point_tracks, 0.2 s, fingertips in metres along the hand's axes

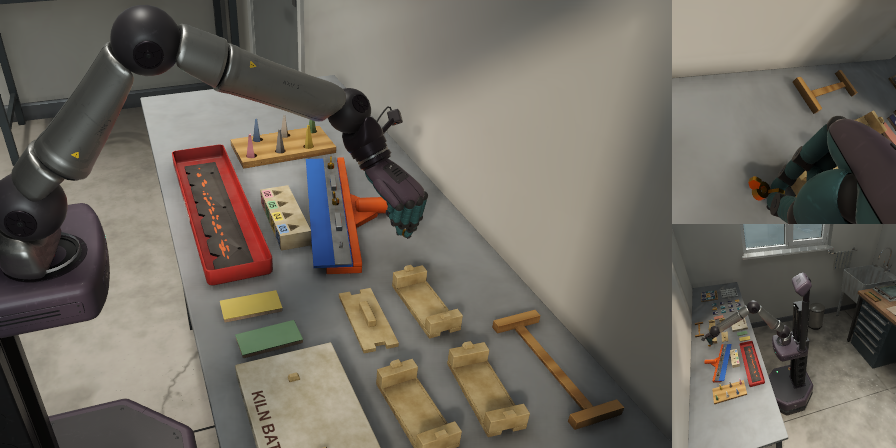R 123 11 1161, 2 85 53, 77 32 -55, 0, tips 15 40 124, 16 54 126, 6 45 63, -10 43 56, -22 42 51. Base. Camera 1578, 1 -83 -56
0: (405.9, 170.0, 1.097)
1: (398.8, 227.3, 1.166)
2: (408.0, 231.0, 1.155)
3 thumb: (0.015, 0.040, 0.124)
4 index: (0.016, 0.054, 0.126)
5 middle: (0.006, 0.045, 0.063)
6 ring: (-0.010, 0.043, 0.056)
7 little: (-0.022, 0.042, 0.051)
base: (0.000, 0.000, 0.000)

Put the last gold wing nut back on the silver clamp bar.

0: (363.9, 169.5, 1.098)
1: (359.9, 227.4, 1.166)
2: (368.0, 231.4, 1.154)
3 thumb: (0.018, 0.051, 0.121)
4 index: (0.018, 0.041, 0.121)
6 ring: (-0.011, 0.042, 0.056)
